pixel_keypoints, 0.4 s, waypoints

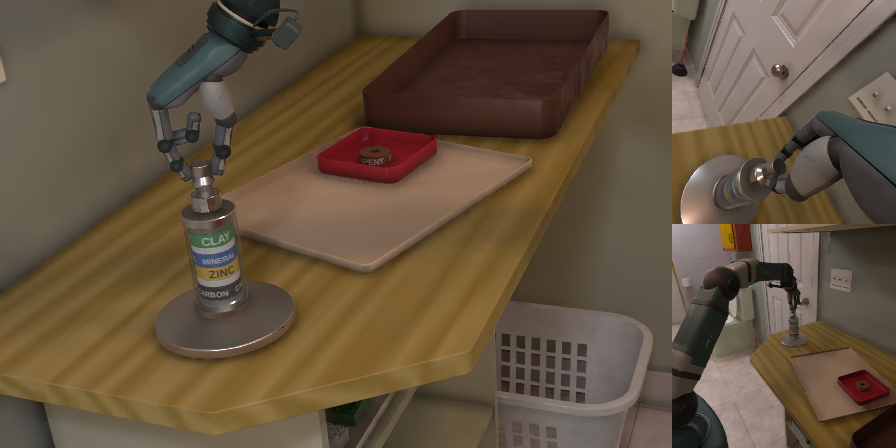R -144 -61 1059, 10 90 42, -99 14 -7, 8, tips 14 29 124, 17 60 126, 7 44 70. Base. Camera 565, -10 -90 -42

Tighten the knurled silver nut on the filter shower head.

R344246500379408500346416499t498495500i502505500m500500500 B500500500
